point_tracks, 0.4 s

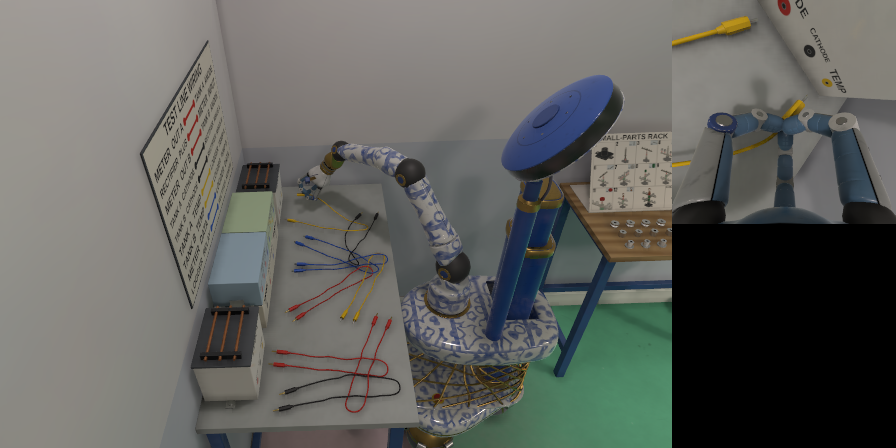R -120 -115 1876, -56 59 58, -28 -80 54, 0, tips 0 -9 133, 6 3 130, -6 6 134. Base. Camera 1134, -3 -78 -63
0: (320.8, 173.7, 1.805)
1: (305.0, 195.6, 1.870)
2: (303.7, 191.6, 1.881)
3: (0.000, -0.009, 0.133)
4: (0.006, 0.003, 0.130)
5: (-0.006, 0.006, 0.134)
base: (0.000, 0.000, 0.000)

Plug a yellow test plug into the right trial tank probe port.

0: (317.0, 173.9, 1.841)
1: (300.4, 195.2, 1.901)
2: (299.0, 191.4, 1.912)
3: (0.000, 0.000, 0.126)
4: (-0.002, -0.002, 0.124)
5: (0.007, -0.004, 0.123)
